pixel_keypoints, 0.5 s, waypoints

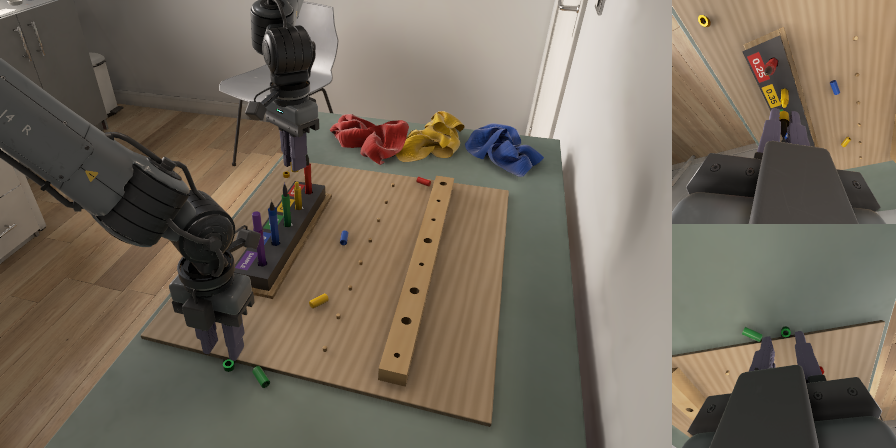R -161 171 733, 1 81 59, -95 -16 25, 31. L -78 -119 975, 1 81 59, 68 43 -60, 14. Base. Camera 1426, -1 -81 -59

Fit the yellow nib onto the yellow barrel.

R374584500403684500371672500 L453320503462412508456407499
